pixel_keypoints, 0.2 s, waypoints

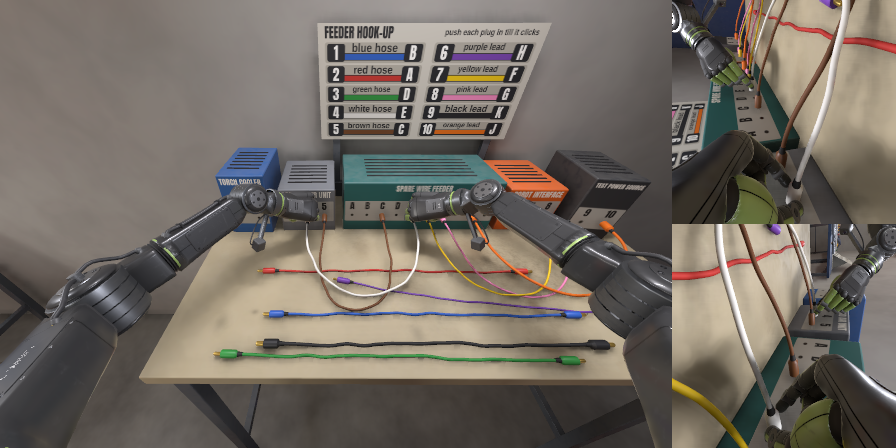R 228 -21 747, -4 9 100, -100 4 -4, 8, tips 17 30 124, 16 61 126, 7 45 63, -11 43 56, -22 42 51. L -84 -21 748, 2 8 100, -100 -3 2, 8, tips 18 -31 124, 16 -63 125, 7 -45 63, -10 -43 56, -22 -41 51. Base. Camera 517, 0 -79 -62

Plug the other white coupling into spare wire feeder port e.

R596469449586479457573479458t499493499i499507499m500499507r500498506l501498505 L465470449463480457477480458t498505500i499495500m500501507r500502506l500502505 B500500500
